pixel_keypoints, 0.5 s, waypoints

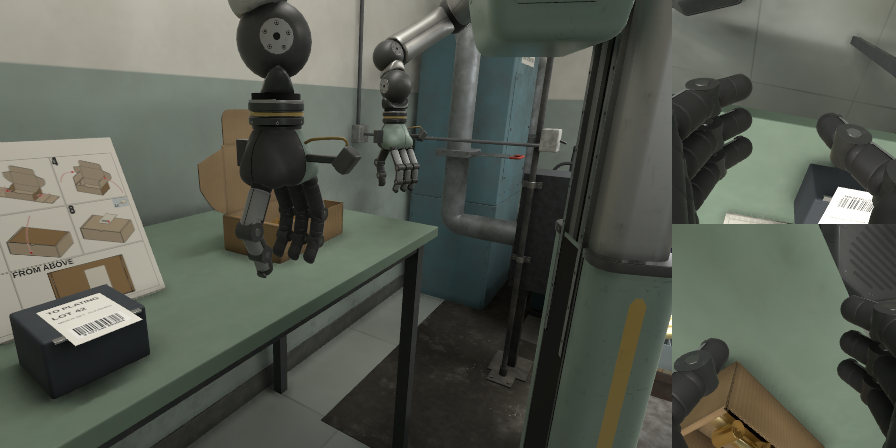R 144 -106 1072, 0 97 25, 49 21 -84, 72, tips 0 -46 145, 23 43 147, 0 44 147, -23 44 147. L -66 35 499, -1 96 28, -47 24 -85, 42, tips 0 31 145, 23 -28 147, 0 -29 147, -23 -28 147. Base. Camera 336, 2 -96 -28

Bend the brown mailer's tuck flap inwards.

R557365500546433497565440503t500501500i500500500m500500500r500500500 L441391499429554503457532496t500500500i500500500m500501500r500500500 B475519397
